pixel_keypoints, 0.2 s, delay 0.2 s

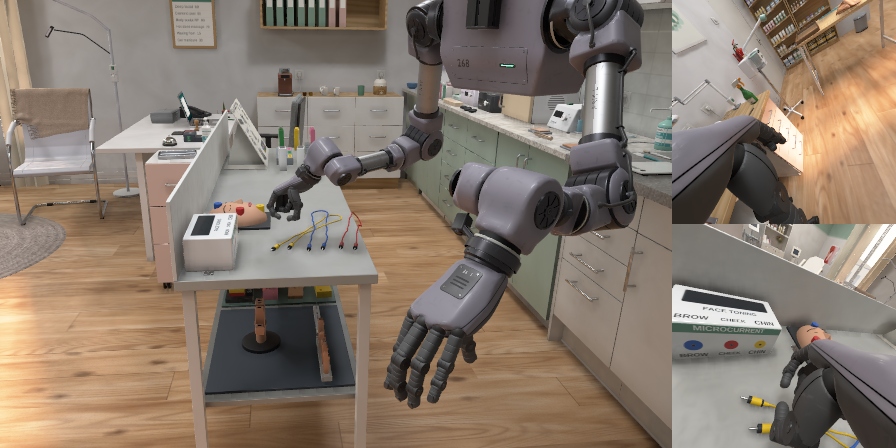R -143 -8 1488, -10 98 16, -81 -18 55, 8, tips 16 29 108, 22 61 109, 5 43 74, -11 40 66, -27 38 59. L 118 173 647, -1 95 33, 84 -17 52, 96, tips 15 12 123, 26 -105 124, 5 -106 125, -16 -106 122, -40 -102 103. Base. Camera 559, 1 -94 -33

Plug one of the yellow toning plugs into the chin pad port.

R451446513449512508443508515t500501500i500502501m500500500r500501500l500499500 L604578501 B500500500
